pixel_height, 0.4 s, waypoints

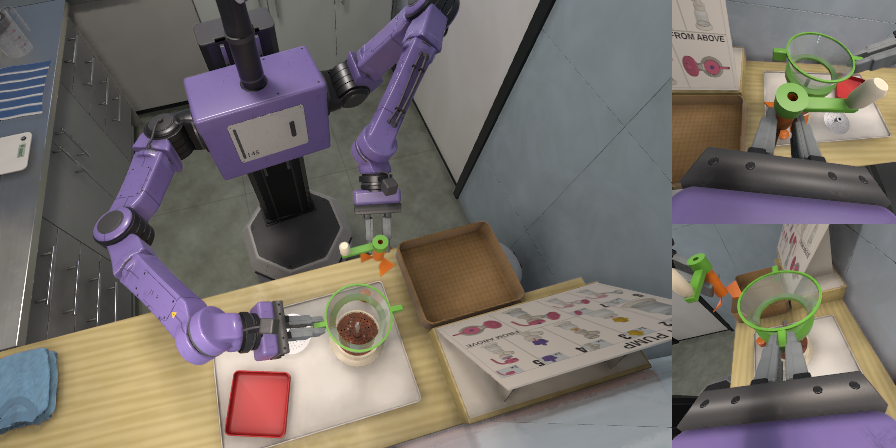R -65 727 156, 83 53 17, 21 0 -98, 11. L 65 719 322, 4 60 -80, -100 0 -5, 23. Base. Camera 950, -3 88 46, 100 4 0

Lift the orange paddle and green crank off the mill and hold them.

R314325230500500500489 L378245230500500500477
